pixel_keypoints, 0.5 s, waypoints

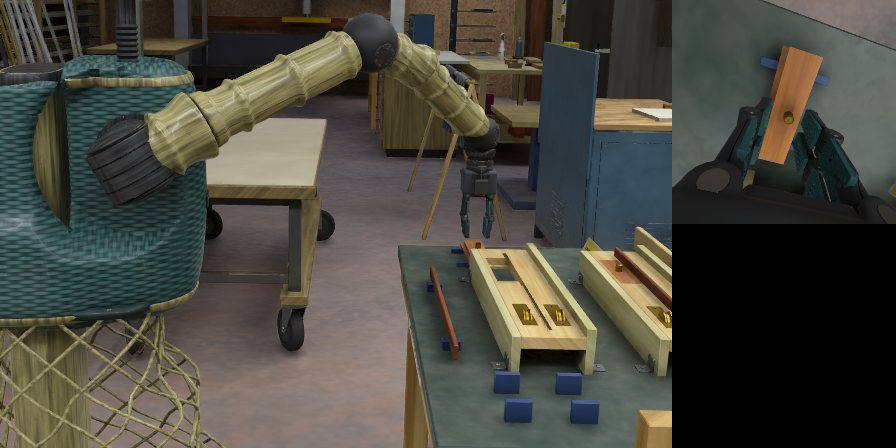R 340 11 2229, -1 97 25, 100 2 -1, 36. Base. Camera 619, 2 -97 -24

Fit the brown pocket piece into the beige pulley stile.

R643452503631523503650524503 B500500500
